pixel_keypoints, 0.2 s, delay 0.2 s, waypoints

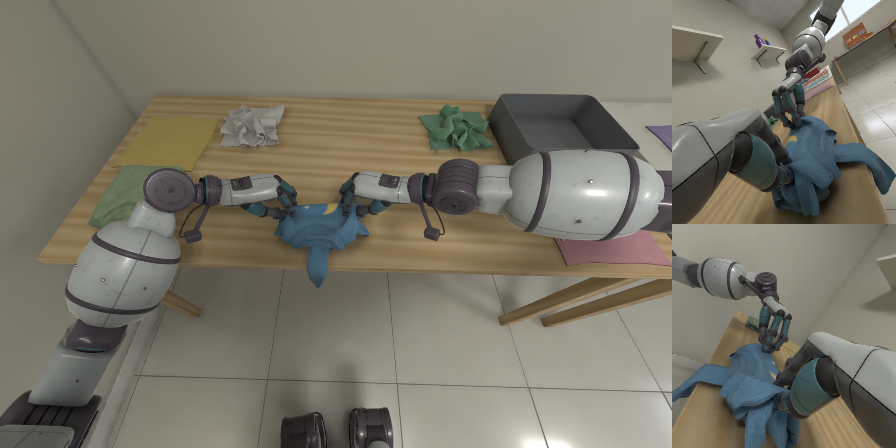R 37 -39 641, -41 34 85, -83 -52 -19, 1, tips 20 43 154, 34 63 155, 7 66 156. L -123 -32 638, 40 35 85, -83 52 17, 0, tips 20 -46 154, 29 -66 156, 6 -65 155. Base. Head -5 57. Camera 1384, 0 -54 -84

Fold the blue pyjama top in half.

R539435505516471503511467505t504530488i495481491m500488494 L419440506447477505454471505t505468487i500524490m501511494 B500500500 E501500
